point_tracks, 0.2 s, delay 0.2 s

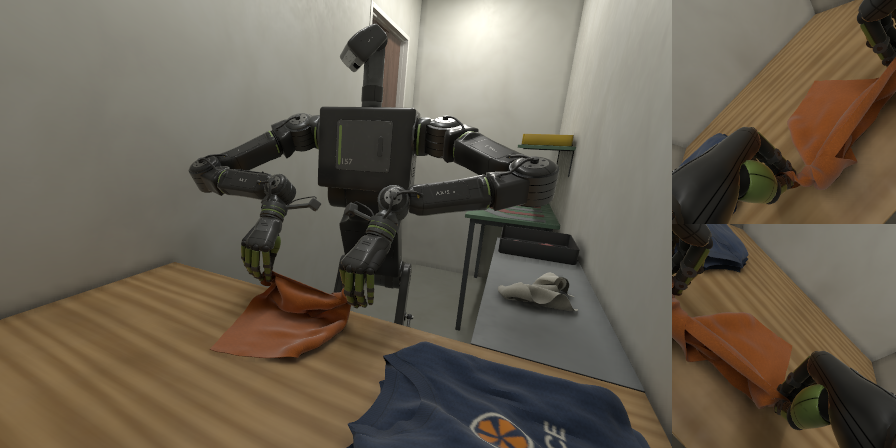R -167 124 839, -5 98 21, -26 19 -95, 0, tips 13 40 124, 22 49 125, 3 49 126, -13 47 122, -28 49 109. L 38 158 736, -5 98 22, 64 -14 76, 0, tips 14 -42 124, 22 -49 125, 5 -50 127, -12 -47 121, -28 -49 110. Base. Camera 405, 4 -97 -23
0: (266.2, 226.0, 0.813)
1: (267.4, 273.3, 0.848)
2: (263.7, 276.0, 0.830)
3: (0.013, 0.040, 0.124)
4: (0.022, 0.049, 0.125)
5: (0.003, 0.049, 0.126)
6: (-0.013, 0.047, 0.122)
7: (-0.028, 0.049, 0.109)
10: (356.4, 243.0, 0.710)
11: (355.8, 296.5, 0.744)
12: (350.0, 299.3, 0.728)
13: (0.014, -0.042, 0.124)
14: (0.022, -0.049, 0.125)
15: (0.005, -0.050, 0.127)
16: (-0.012, -0.047, 0.121)
17: (-0.028, -0.049, 0.110)
base: (0.000, 0.000, 0.000)

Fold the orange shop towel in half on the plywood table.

0: (271.4, 232.0, 0.832)
1: (272.7, 277.6, 0.870)
2: (269.1, 280.6, 0.850)
3: (0.020, 0.075, 0.105)
4: (0.018, 0.029, 0.115)
5: (0.005, 0.038, 0.120)
6: (-0.013, 0.048, 0.122)
10: (358.8, 249.8, 0.729)
11: (358.8, 301.1, 0.765)
12: (353.3, 304.1, 0.750)
13: (0.020, -0.077, 0.105)
14: (0.018, -0.029, 0.115)
15: (0.005, -0.037, 0.120)
